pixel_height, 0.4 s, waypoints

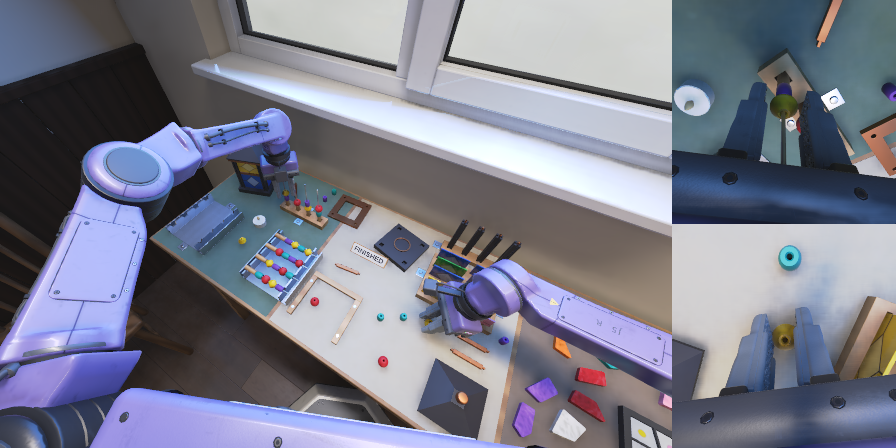R 211 606 187, -34 94 1, 4 0 100, 21. L -151 551 552, 0 100 0, 97 0 22, 30. Base. Head 7 52. Camera 625, 0 79 61, 100 0 0

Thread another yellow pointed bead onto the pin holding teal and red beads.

R426309061500502500479 L282177129500500500500 B500500500 E500500
